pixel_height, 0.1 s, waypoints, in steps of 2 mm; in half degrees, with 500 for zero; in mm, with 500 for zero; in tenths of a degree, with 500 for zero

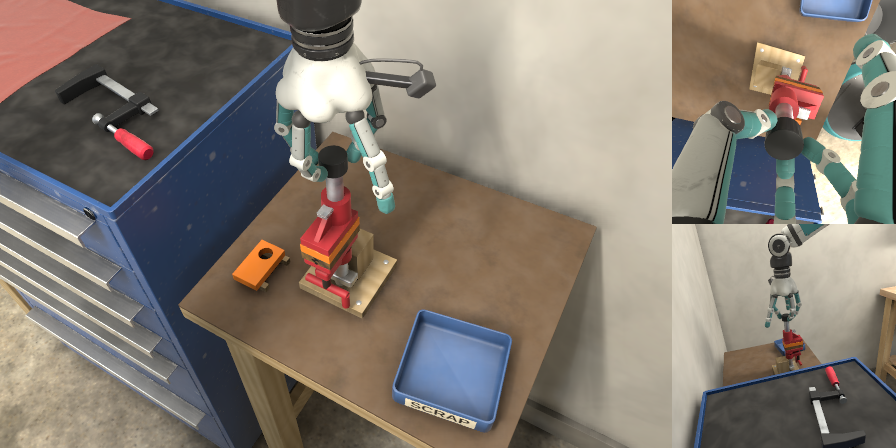R -27 457 490, 0 100 0, -94 0 -34, 31, tips 0 -24 147, 90 -29 144, 13 20 146, -12 19 146, -94 -30 144. Base. Camera 1504, -4 76 65, 100 5 0

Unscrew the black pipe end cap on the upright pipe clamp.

R331157523501535501514t500492499i510497494m505506500r493508500l491497494 B500499500
